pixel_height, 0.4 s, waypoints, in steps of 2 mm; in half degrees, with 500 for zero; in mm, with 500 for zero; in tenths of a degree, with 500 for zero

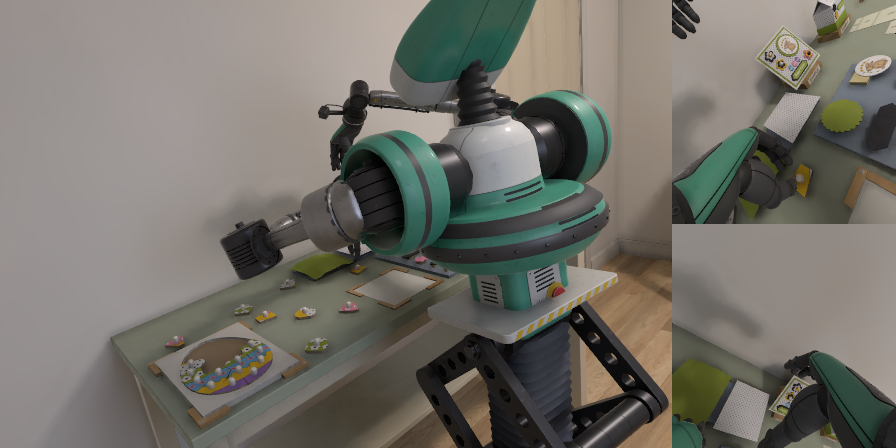R -11 232 1334, 0 100 0, -51 0 86, 96, tips 15 -12 123, 21 106 124, 4 106 125, -13 107 122, -28 104 102. L -20 441 1211, -1 100 -1, 18 0 -98, 17, tips 15 -31 124, 24 -63 126, 6 -62 125, -10 -41 66, -22 -39 59. Base. Camera 1354, -5 28 96, 99 17 0

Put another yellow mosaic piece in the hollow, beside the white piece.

R345167561 L357263437500500499501t500500500i500500500r500500500l500500499 B500500500
